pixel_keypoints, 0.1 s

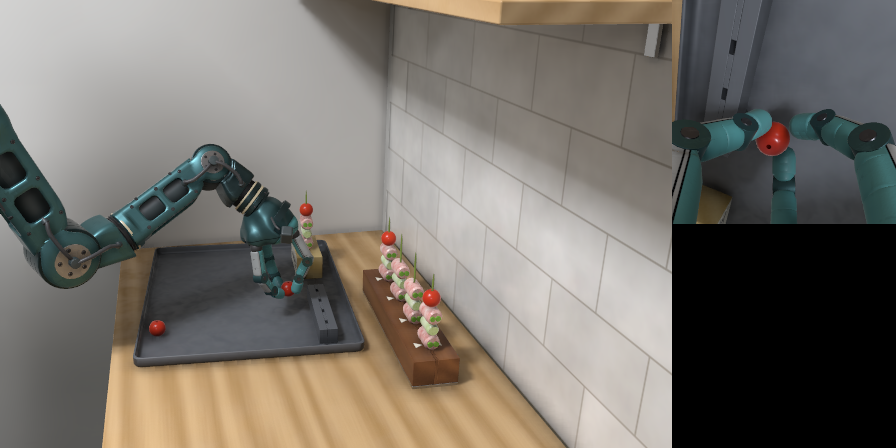R -90 109 1228, 21 93 31, -97 17 14, 20, tips 0 -20 152, 12 7 151, -19 11 153. Base. Camera 587, 1 -94 -35

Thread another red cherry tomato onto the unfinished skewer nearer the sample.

R428504489453596497438602491t500504499i501500500m504498498 B500500500
